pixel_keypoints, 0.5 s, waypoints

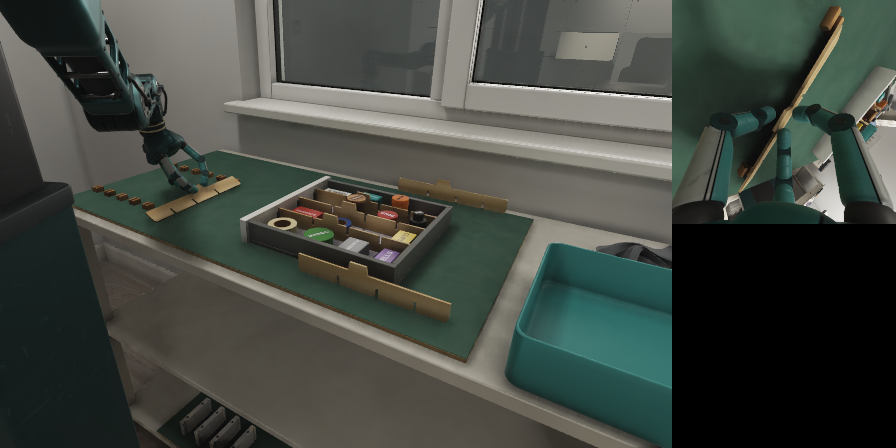R -345 -94 1033, 58 78 23, 70 -34 -63, 24, tips 0 -20 152, 18 10 152, -18 10 153. Base. Camera 407, 1 -90 -43

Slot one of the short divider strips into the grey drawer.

R327382500357444493361439508t500502500i492495500m508496500 B500500500
